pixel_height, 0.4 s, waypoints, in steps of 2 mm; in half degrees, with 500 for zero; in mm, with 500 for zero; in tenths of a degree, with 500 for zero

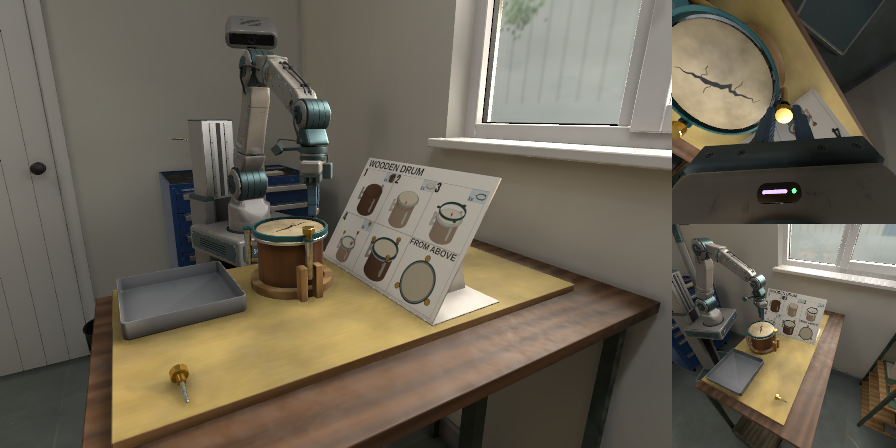R -54 219 923, 0 100 0, 9 0 100, 24. Base. Camera 1252, 0 27 96, 100 0 0

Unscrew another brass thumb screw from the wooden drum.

R312208516500390500489 B500500500
